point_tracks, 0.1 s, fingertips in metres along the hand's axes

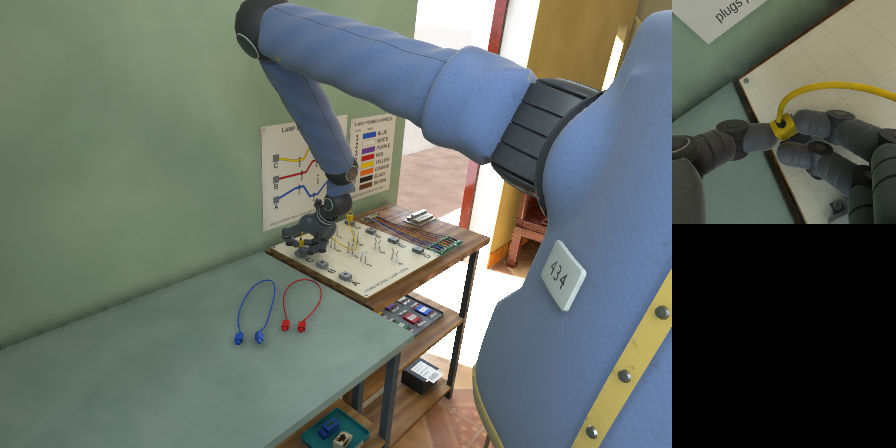R -112 69 1428, -45 49 74, 89 25 38, 5, tips 0 -17 159, 15 16 160, -15 5 158. Base. Camera 684, 5 -92 -40
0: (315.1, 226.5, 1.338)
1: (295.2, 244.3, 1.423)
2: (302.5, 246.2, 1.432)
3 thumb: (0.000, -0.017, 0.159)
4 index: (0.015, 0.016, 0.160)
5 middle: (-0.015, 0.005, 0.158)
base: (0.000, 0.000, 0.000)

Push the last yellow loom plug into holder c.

0: (315.4, 227.2, 1.340)
1: (296.2, 245.2, 1.426)
2: (302.1, 246.7, 1.433)
3 thumb: (0.000, -0.012, 0.157)
4 index: (0.015, 0.009, 0.157)
5 middle: (-0.015, 0.004, 0.158)
base: (0.000, 0.000, 0.001)
